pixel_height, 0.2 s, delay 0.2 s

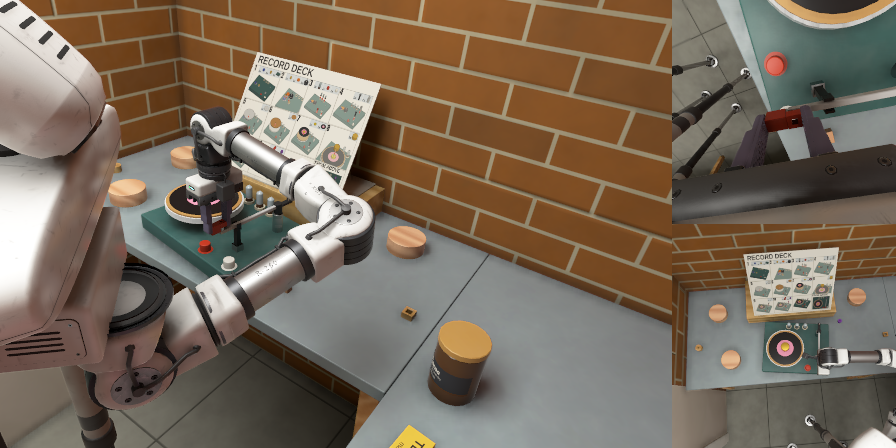R -214 575 901, -1 100 0, 66 0 75, 38. Base. Camera 719, 4 52 85, 100 -8 0

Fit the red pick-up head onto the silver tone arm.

R216224140500500500490 B500500500
